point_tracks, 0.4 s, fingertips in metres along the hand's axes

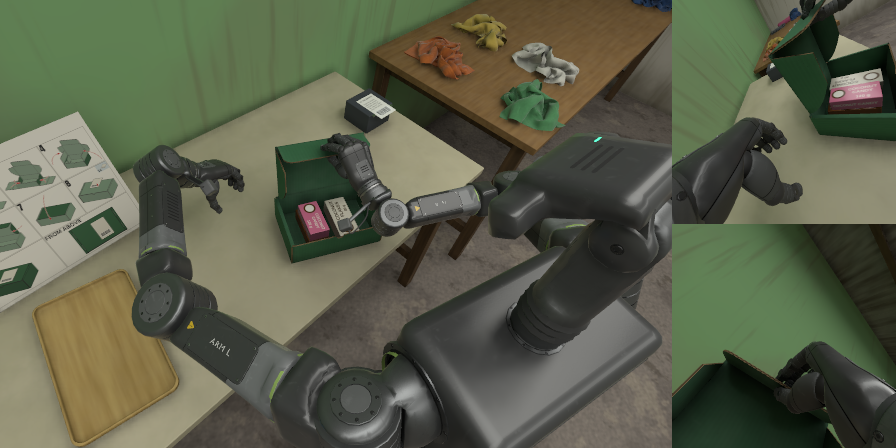R -20 -175 917, -58 -44 69, -11 -79 -60, 0, tips 14 38 124, 22 51 126, 4 51 124, -13 49 122, -27 49 109. L -264 -65 964, 7 58 81, -50 72 -48, 62, tips 15 -8 124, 21 -85 125, 4 -86 125, -12 -86 122, -28 -89 109. Base. Camera 1644, 10 -60 -79
0: (358.3, 165.7, 0.835)
1: (327.0, 152.4, 0.923)
2: (325.9, 144.7, 0.911)
3 thumb: (0.014, 0.038, 0.124)
4 index: (0.022, 0.051, 0.126)
5 middle: (0.004, 0.051, 0.124)
6 ring: (-0.013, 0.049, 0.122)
7 little: (-0.027, 0.049, 0.109)
10: (211.7, 162.0, 0.867)
11: (217.0, 208.3, 0.944)
12: (238.0, 185.3, 0.983)
13 thumb: (0.015, -0.008, 0.124)
14 index: (0.021, -0.085, 0.125)
15 middle: (0.004, -0.086, 0.125)
16 ring: (-0.012, -0.086, 0.122)
17 little: (-0.028, -0.089, 0.109)
base: (0.000, 0.000, 0.000)

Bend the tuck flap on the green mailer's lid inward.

0: (369.5, 181.5, 0.789)
1: (336.9, 173.1, 0.886)
2: (335.2, 165.0, 0.876)
3 thumb: (0.017, 0.055, 0.117)
4 index: (0.020, 0.040, 0.121)
5 middle: (0.004, 0.048, 0.122)
6 ring: (-0.012, 0.043, 0.120)
10: (211.6, 161.9, 0.867)
11: (216.9, 208.3, 0.944)
12: (238.0, 185.1, 0.983)
15 middle: (0.004, -0.085, 0.125)
17 little: (-0.028, -0.090, 0.109)
